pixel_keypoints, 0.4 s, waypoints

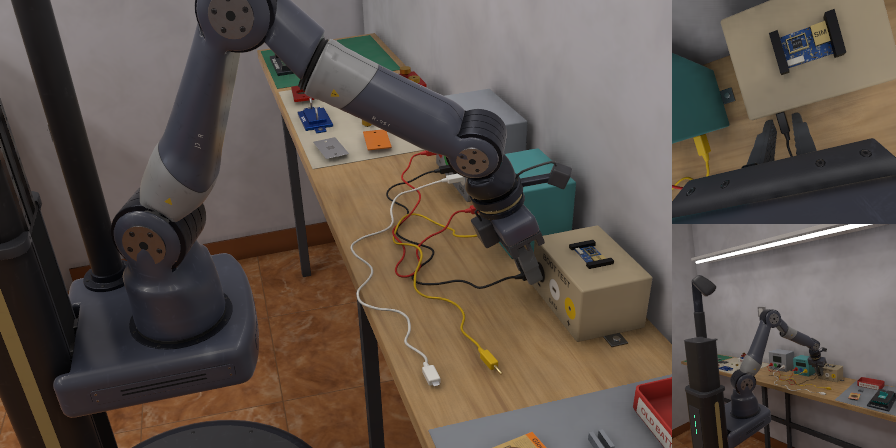R 273 63 1068, 43 74 53, 21 49 -85, 24. Base. Camera 674, -8 -86 -51

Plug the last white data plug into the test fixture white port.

R660457491679541491692566491 B500500500
